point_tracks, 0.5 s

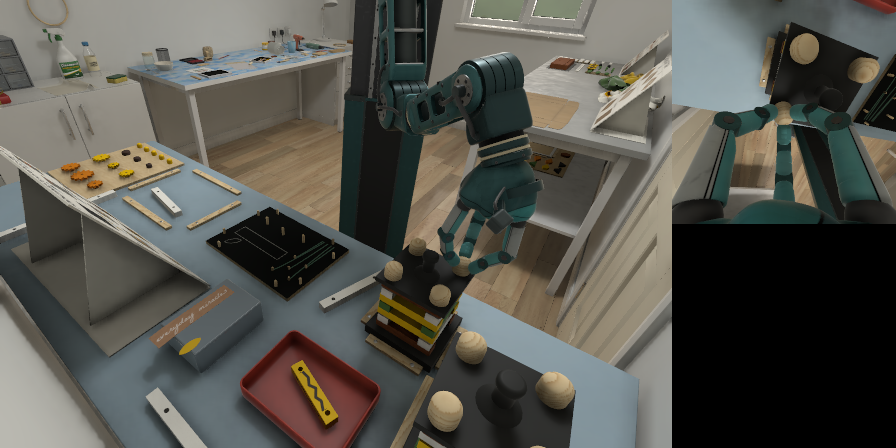R 196 50 524, -15 81 57, -61 -53 59, 17, tips 0 -17 153, 14 8 153, -14 8 153. Base. Camera 501, 3 -81 -58
0: (498.6, 187.4, 0.455)
1: (475.3, 263.5, 0.513)
2: (455.0, 249.0, 0.535)
3: (0.000, -0.017, 0.153)
4: (0.014, 0.008, 0.153)
5: (-0.014, 0.008, 0.153)
base: (0.000, 0.000, 0.000)

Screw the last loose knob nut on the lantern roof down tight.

0: (500.3, 183.5, 0.452)
1: (478.2, 259.2, 0.513)
2: (455.2, 248.2, 0.527)
3: (0.000, -0.015, 0.150)
5: (-0.016, 0.009, 0.153)
